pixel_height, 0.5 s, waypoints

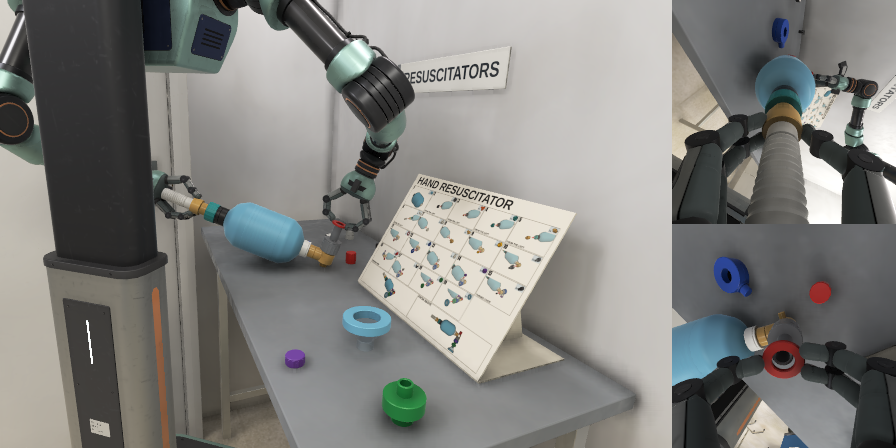R 22 279 1049, -38 92 2, 88 37 -30, 33, tips 0 -27 130, 12 22 131, -12 23 130. L -365 243 1070, 93 33 -18, 35 -93 13, 32, tips 0 24 145, 12 -25 146, -12 -24 145. Base. Camera 396, 1 25 97, 100 -4 0

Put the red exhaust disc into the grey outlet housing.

R337228106500500499485t500505498i500498500m500497499 L191203153500499500486t500461478i500533486m500531486 B500500500
